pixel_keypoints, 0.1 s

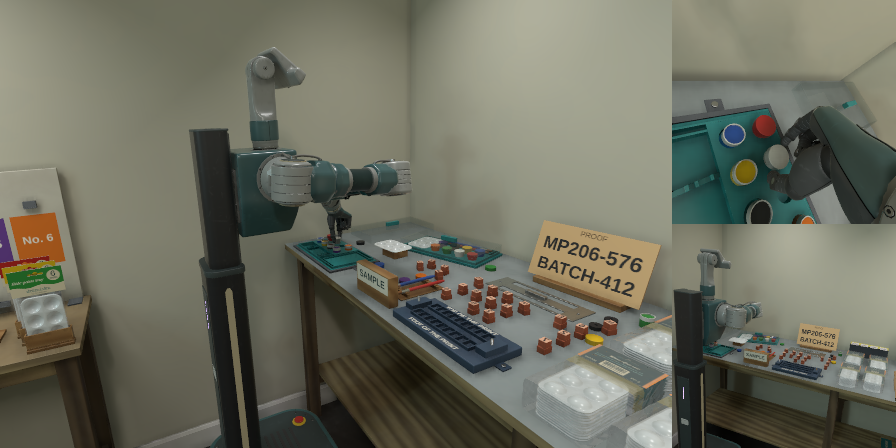R 4 50 1587, 4 97 25, 40 -25 88, 23, tips 15 20 124, 15 74 126, 7 44 72, -10 41 61, -21 39 56. Base. Camera 488, -4 -97 -25

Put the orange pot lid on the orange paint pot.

R500466495499514495503510495t500500500i500499500m500500501r500500502l501500502 B500500500
